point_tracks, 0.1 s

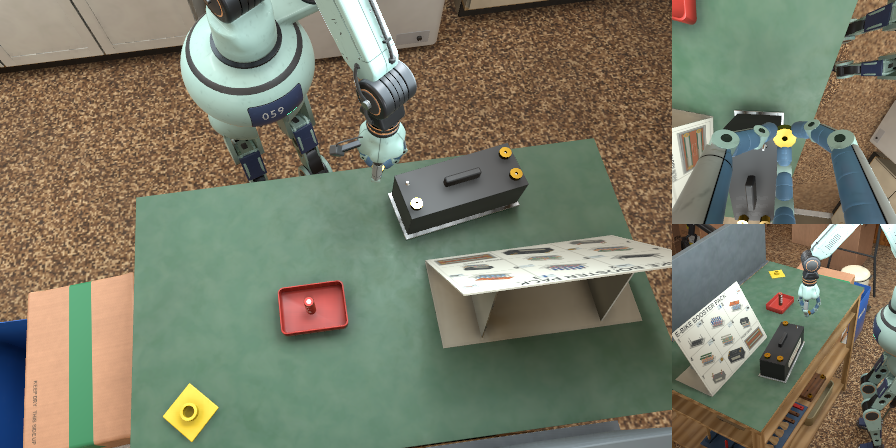R 88 -119 1069, 3 39 92, 17 -91 38, 19, tips 0 -17 146, 16 9 146, -15 9 146. Base. Camera 1097, -3 -39 -92
0: (380.8, 133.1, 0.959)
1: (376.4, 173.6, 1.062)
2: (379.0, 157.1, 1.077)
3: (0.000, -0.017, 0.146)
4: (0.016, 0.009, 0.146)
5: (-0.015, 0.009, 0.146)
base: (0.000, 0.000, 0.000)

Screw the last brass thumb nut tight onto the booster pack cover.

0: (401.4, 136.1, 0.955)
1: (398.5, 173.4, 1.060)
2: (394.7, 163.5, 1.070)
3: (0.000, -0.007, 0.142)
4: (0.002, 0.000, 0.138)
5: (-0.002, 0.003, 0.139)
